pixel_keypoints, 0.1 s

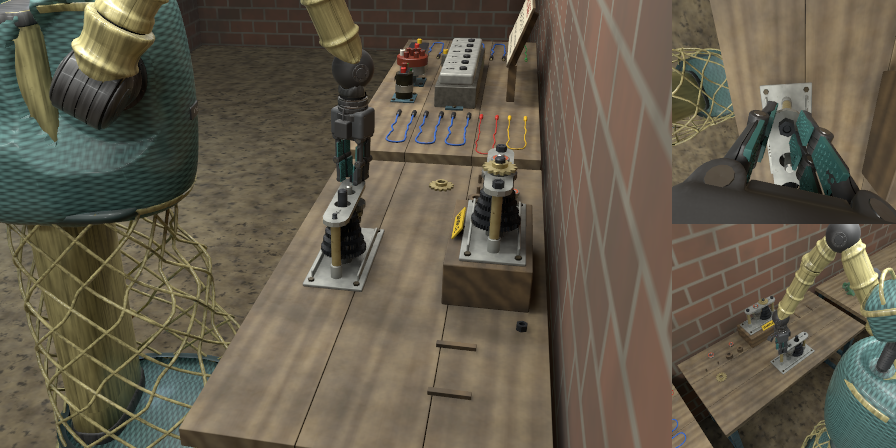R 37 -113 1629, 1 89 45, 84 24 -49, 28. Base. Camera 784, -3 -90 -44

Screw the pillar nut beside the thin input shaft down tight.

R516343501506420496527422506 B500500500
